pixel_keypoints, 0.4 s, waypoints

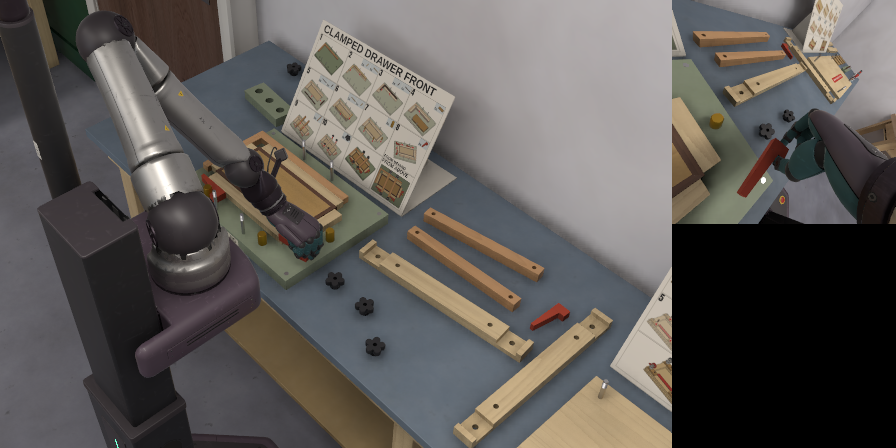R -65 59 1836, 0 70 71, 92 28 -28, 6, tips 15 32 124, 15 61 125, 7 45 63, -10 43 56, -22 42 51. Base. Camera 1440, 0 -70 -71

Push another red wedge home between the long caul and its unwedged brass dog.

R443466522442525521449531521t503519494i504483494m500500501r500500500l501499501 B500500500
